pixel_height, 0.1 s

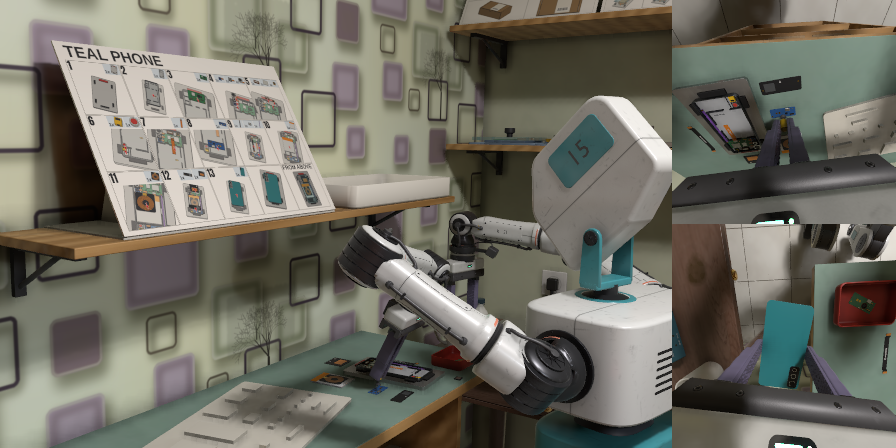R 329 486 1818, 0 100 0, -74 0 -67, 78. L 97 500 1462, -37 90 22, -52 0 -85, 12. Base. Camera 541, 0 13 99, 100 -1 0

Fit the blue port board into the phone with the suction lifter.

R459321055500500500491 L378376030500501500488 B500500500
